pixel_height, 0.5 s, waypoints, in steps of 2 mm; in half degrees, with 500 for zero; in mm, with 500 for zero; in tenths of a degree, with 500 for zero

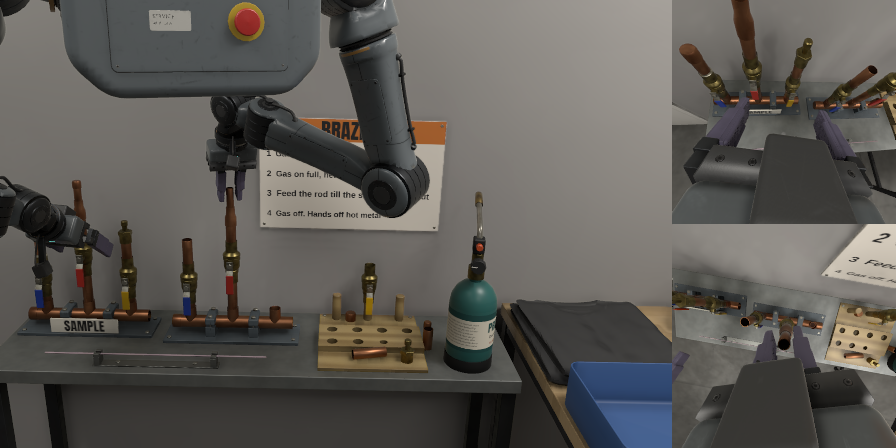R -215 376 1313, -11 94 32, 94 -1 35, 27. L -496 466 1212, 14 62 77, 98 0 -18, 94. Base. Camera 1472, 1 32 95, 100 -3 0

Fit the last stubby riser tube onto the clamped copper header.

R230186556500501500501 L082245503 B500500500
